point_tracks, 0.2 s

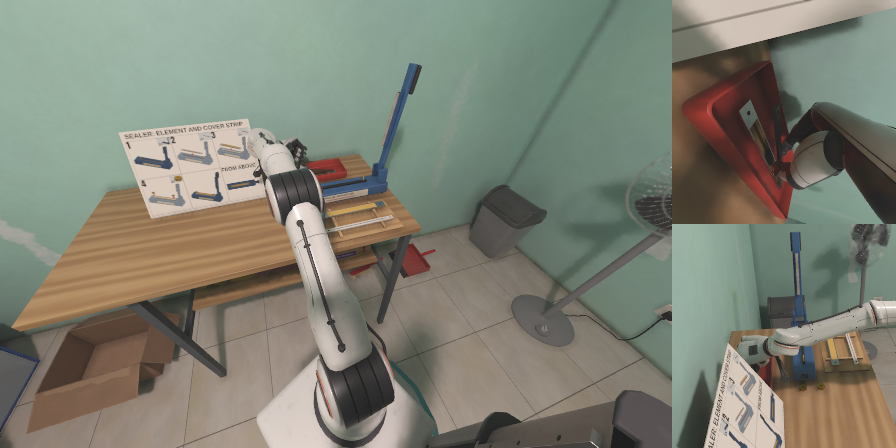R -134 -249 1031, 67 37 64, -30 -65 69, 2, tips 21 50 176, 23 82 178, 9 64 88, -15 61 79, -31 59 72. Base. Camera 566, 0 -73 -69
0: (283.9, 153.3, 0.954)
1: (306.1, 169.4, 1.023)
2: (305.0, 167.0, 1.039)
3: (0.021, 0.050, 0.176)
4: (0.023, 0.082, 0.178)
5: (0.009, 0.064, 0.088)
6: (-0.015, 0.061, 0.079)
7: (-0.031, 0.059, 0.072)
base: (0.000, 0.000, 0.000)

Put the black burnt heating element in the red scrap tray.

0: (283.9, 153.5, 0.955)
1: (305.9, 169.5, 1.025)
2: (305.0, 167.3, 1.039)
3: (0.022, 0.057, 0.174)
4: (0.024, 0.075, 0.176)
5: (0.009, 0.064, 0.089)
6: (-0.015, 0.062, 0.078)
7: (-0.030, 0.059, 0.072)
